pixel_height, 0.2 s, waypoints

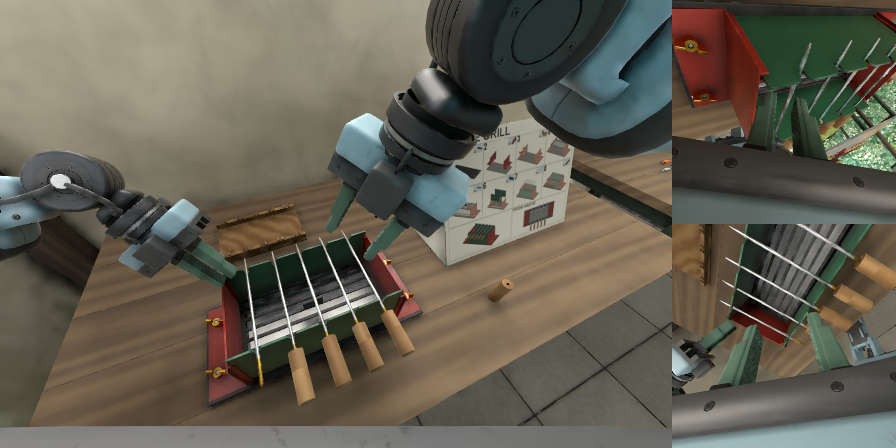R 22 207 177, -34 94 4, 81 32 -49, 46. L -187 329 196, 60 78 -15, 78 -54 32, 17. Base. Head 0 47. Camera 476, 0 73 69, 100 0 0

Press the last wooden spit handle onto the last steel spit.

R388208289508542489500 L223273147500500500500 E499499
